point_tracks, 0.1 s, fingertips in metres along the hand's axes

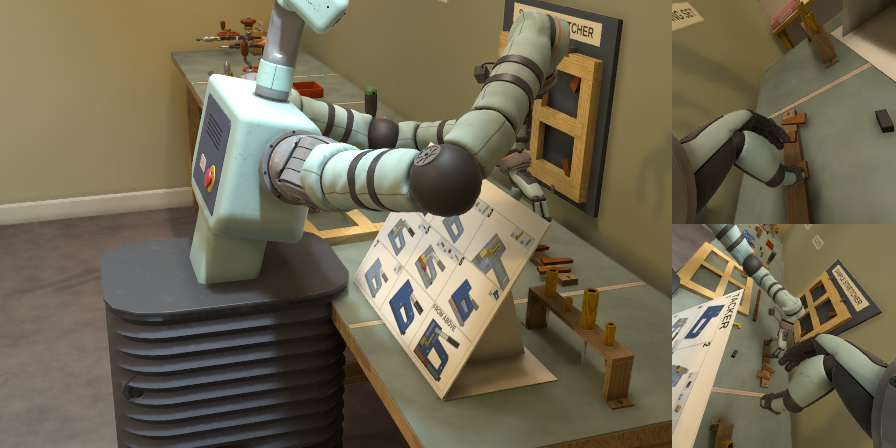R 296 -135 1326, 0 93 38, 22 -37 90, 45, tips 12 10 105, 17 67 105, 3 68 105. L 376 6 1646, -8 95 30, -64 -28 72, 37, tips 13 -15 104, 17 -64 105, 3 -64 105. Base. Camera 693, 0 -93 -37
0: (525.3, 64.9, 1.280)
1: (518.4, 144.9, 1.296)
2: (519.2, 133.9, 1.355)
3 thumb: (0.012, 0.010, 0.105)
4 index: (0.017, 0.067, 0.105)
5 middle: (0.003, 0.068, 0.105)
10: (531.7, 167.9, 1.610)
11: (511.5, 222.1, 1.667)
12: (534.3, 230.1, 1.626)
13 thumb: (0.013, -0.015, 0.104)
14 index: (0.017, -0.064, 0.105)
15 middle: (0.003, -0.064, 0.105)
base: (0.000, 0.000, 0.000)

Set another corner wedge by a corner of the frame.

0: (525.3, 65.1, 1.281)
1: (518.4, 145.1, 1.296)
2: (519.2, 133.9, 1.355)
10: (533.7, 167.9, 1.611)
11: (517.6, 222.0, 1.670)
12: (534.5, 229.3, 1.632)
13 thumb: (0.013, -0.020, 0.104)
14 index: (0.017, -0.061, 0.105)
15 middle: (0.003, -0.063, 0.105)
